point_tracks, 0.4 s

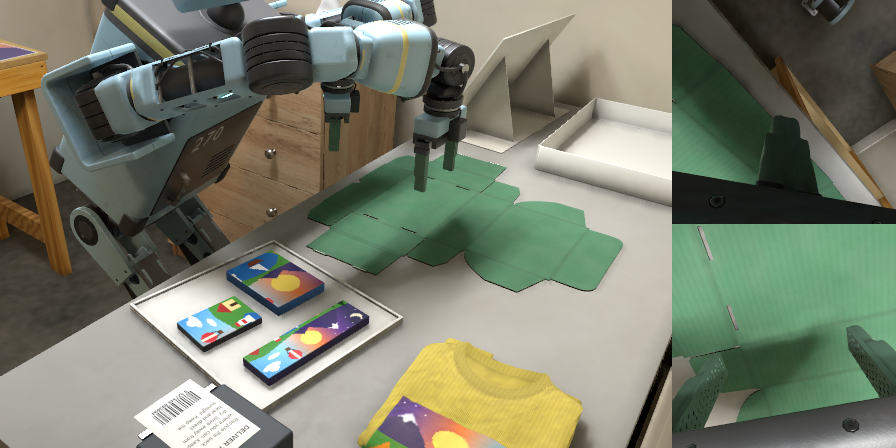R 183 -92 1167, -2 86 50, 58 -40 71, 100. L -4 -162 1289, -5 83 56, -4 -56 83, 0. Base. Camera 591, 3 -87 -49
0: (440.6, 110.8, 1.106)
1: (418.1, 184.5, 1.124)
2: (449.0, 162.0, 1.209)
10: (335.9, 87.5, 1.222)
11: (332.8, 141.2, 1.297)
12: (333.2, 145.7, 1.280)
base: (0.000, 0.000, 0.000)

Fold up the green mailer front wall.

0: (435.9, 156.7, 1.145)
1: (414.1, 227.2, 1.163)
2: (444.3, 202.6, 1.248)
10: (337.8, 126.7, 1.260)
11: (334.5, 176.6, 1.335)
12: (334.9, 181.4, 1.318)
